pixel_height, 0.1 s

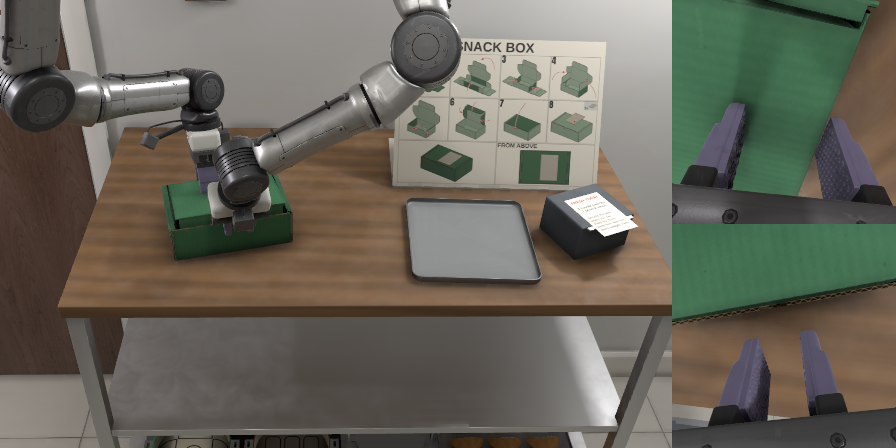R -150 804 1054, -12 90 43, 96 0 27, 26. L -222 821 1202, 8 96 -27, -25 28 93, 55. Base. Camera 903, 1 61 79, 100 -2 0

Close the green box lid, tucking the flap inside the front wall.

R241217125494500499500 L208183077516500504501 B500500500
